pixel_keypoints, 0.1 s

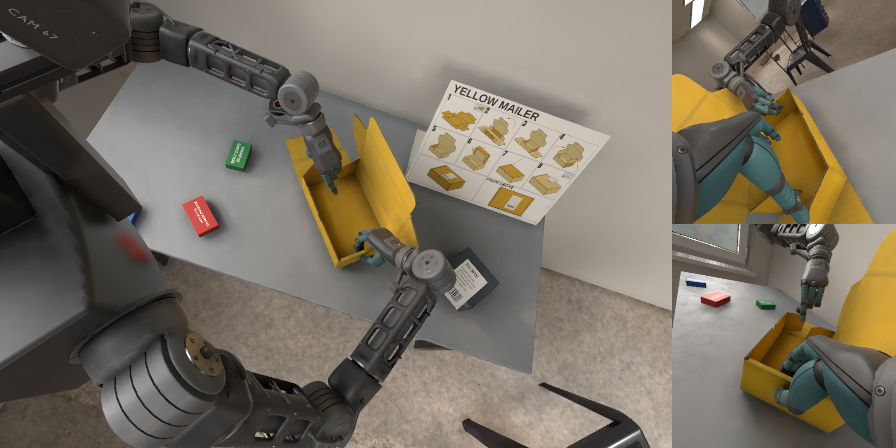R 68 78 903, -41 35 84, -40 -90 18, 9, tips 17 39 122, 23 62 124, 7 63 123, -11 45 58. L -31 -132 912, 5 27 96, -48 -84 26, 72, tips 15 13 123, 15 -106 124, 6 -44 75, -10 -41 66. Base. Camera 913, 14 -34 -93

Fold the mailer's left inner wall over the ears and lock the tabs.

R550526505526554503523542502t501511496i500500500m500500500r500499500 L482392499478403499495446499t499500500i500500500m501500501r500500500 B502502500
